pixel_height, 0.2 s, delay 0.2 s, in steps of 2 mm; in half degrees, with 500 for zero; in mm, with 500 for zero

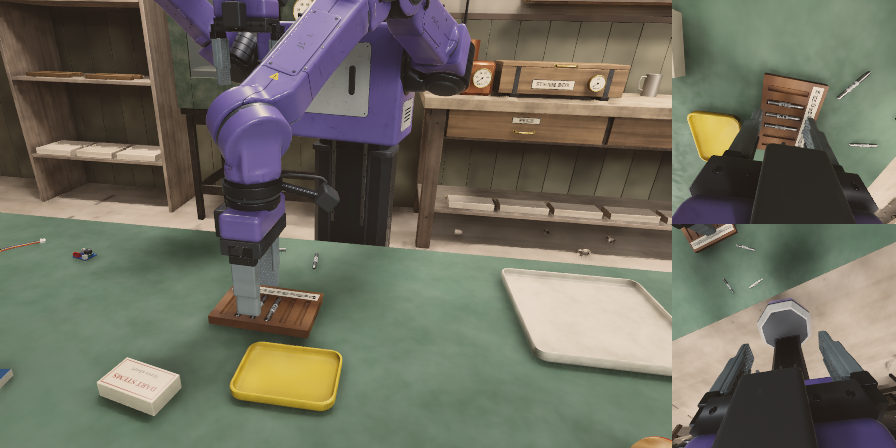R -145 60 749, 0 100 0, -94 0 35, 94. L -93 299 464, 0 100 0, 20 0 98, 59. Camera 1096, 1 40 92, 100 -3 0

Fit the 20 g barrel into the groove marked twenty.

R249078518 L258291397500500500500
